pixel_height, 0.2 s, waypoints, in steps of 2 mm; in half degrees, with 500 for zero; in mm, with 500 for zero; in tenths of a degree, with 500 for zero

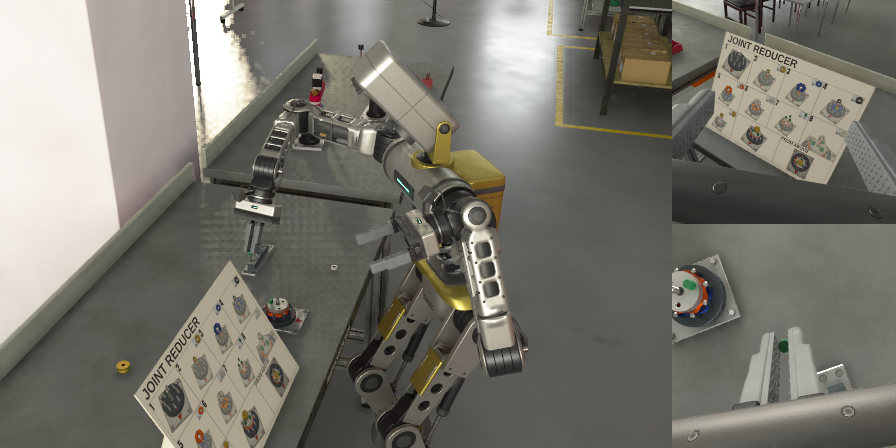R -202 1005 1600, -18 89 -42, -92 0 40, 9. L 74 741 1171, -93 29 -21, -19 10 98, 110. Base. Camera 1951, 1 50 86, 100 -2 0

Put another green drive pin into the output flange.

R254258473499485500497 L368251605 B500500500
